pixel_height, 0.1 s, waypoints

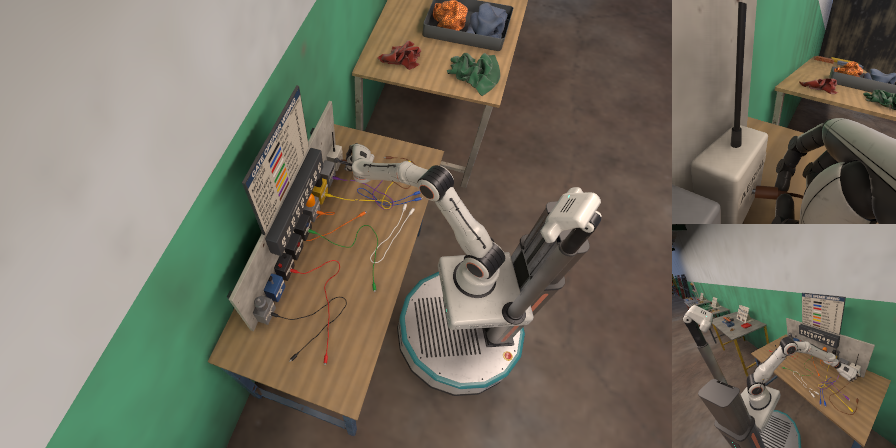R -37 1783 1362, -36 89 27, 35 -13 93, 0, tips 24 57 153, 33 77 156, 9 64 89, -15 61 79, -31 59 72. Base. Camera 1819, -5 87 50, 100 5 0

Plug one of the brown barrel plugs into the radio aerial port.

R345162040501497500500t502514494i496484492m500500501r500501500l501499501 B500500500
